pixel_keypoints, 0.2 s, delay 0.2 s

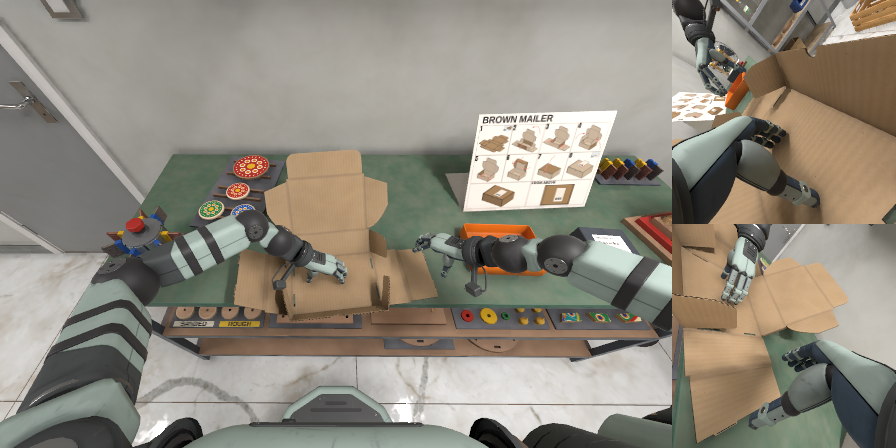R 239 93 661, -11 55 83, -66 -67 35, 78, tips 12 -5 105, 17 84 106, 3 85 105, -10 85 102. L -28 153 713, 3 61 79, -100 2 2, 79, tips 12 7 104, 18 -84 105, 3 -84 105, -11 -85 102. Base. Head 0 52. Camera 1470, 0 -62 -79

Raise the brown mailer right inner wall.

R586481608588547554568513587t500500500i501499500m500501500r500500500 L486554518473587514503587515t498486502m500500501r501500500 B500500500 E500499
